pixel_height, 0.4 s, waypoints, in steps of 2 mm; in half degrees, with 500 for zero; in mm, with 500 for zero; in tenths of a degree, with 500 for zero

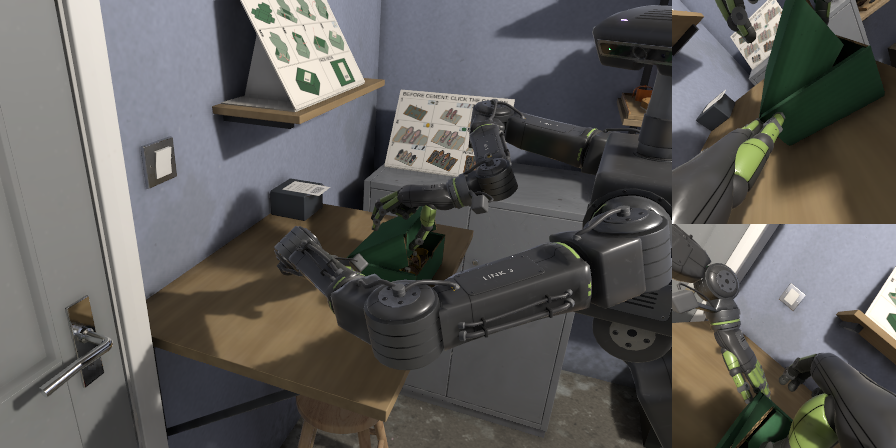R 125 450 965, -44 89 10, -87 -45 21, 68, tips 15 4 124, 24 87 125, 6 87 125, -10 40 66, -21 39 60. L -6 584 927, 5 99 15, -26 16 -95, 29, tips 56 -104 74, 25 -143 97, 4 -154 102, -18 -145 98, -40 -123 85. Base. Camera 1515, 1 41 91, 100 -1 0

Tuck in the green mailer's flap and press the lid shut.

R393233532501500502481t500509500i500500500m500500500r501499501l501499499 L328299466500502501500t500500500i504502501m500501500r500501499l501500500 B500500500
